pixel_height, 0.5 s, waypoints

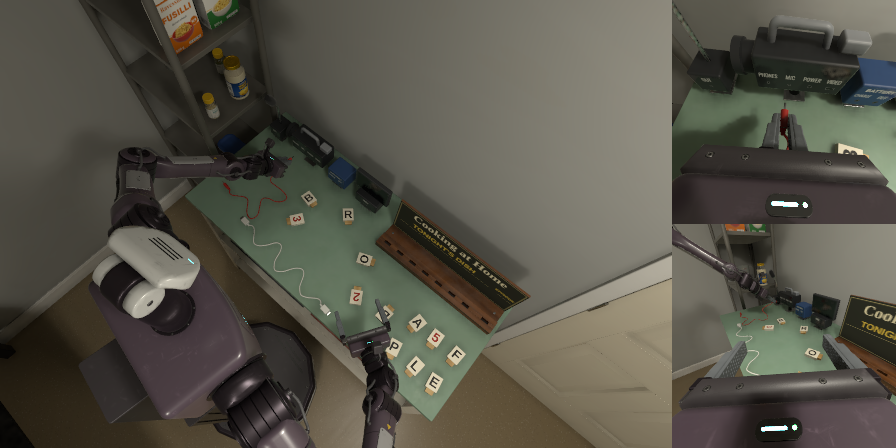R 87 1161 255, -27 19 94, 96 -4 28, 110. L -157 1298 841, 49 67 56, 75 -1 -66, 11. Base. Camera 1389, 2 91 41, 100 -2 0

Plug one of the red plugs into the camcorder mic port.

R357309229500500500500 L289159079500500500490 B500500500
